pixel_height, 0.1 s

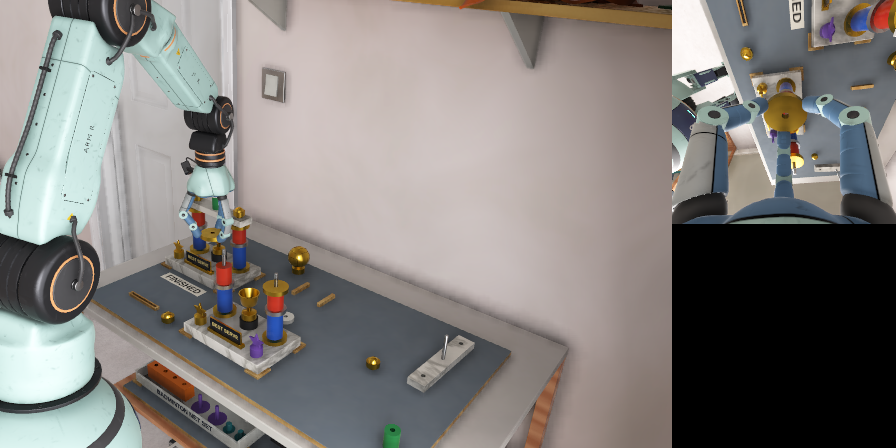R -229 529 1111, 0 100 1, 96 0 26, 45, tips 0 -29 146, 28 16 147, -26 15 146. Base. Camera 754, 3 41 91, 100 -6 0

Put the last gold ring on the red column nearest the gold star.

R221234225499500500485t500505498i493496498m506497498 B500500500
